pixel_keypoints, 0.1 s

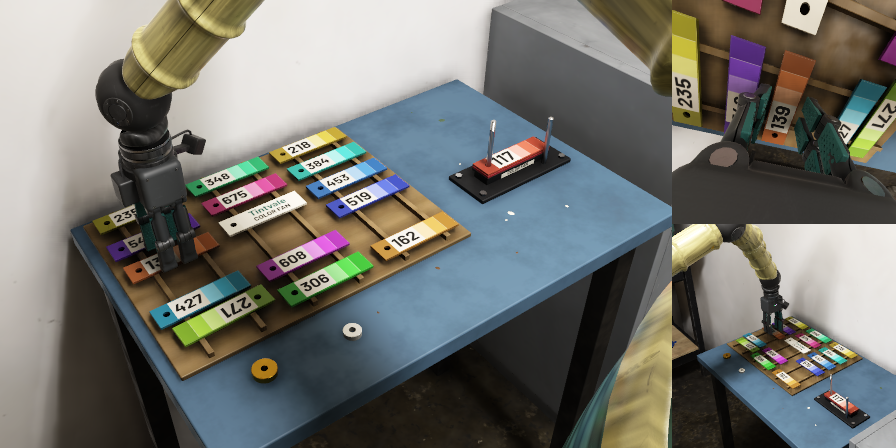R -228 27 1039, 4 78 63, 55 51 -66, 43. Base. Camera 1500, -3 -77 -64

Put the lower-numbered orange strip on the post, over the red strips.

R318429504 B500500500
